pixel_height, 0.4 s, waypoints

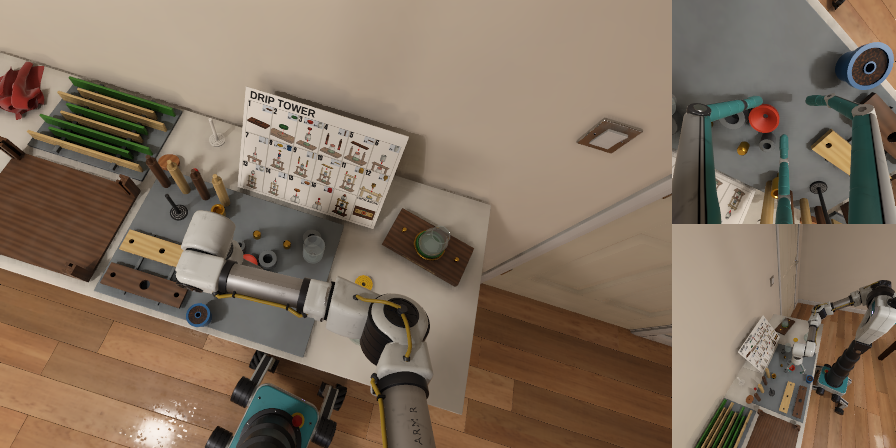R -163 944 233, 0 100 0, -99 0 13, 75, tips 0 -44 199, 38 22 199, -38 22 199. Base. Camera 1001, 10 92 37, 99 -10 0

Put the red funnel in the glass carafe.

R242261067500562501499t500500500i500500500m500500500
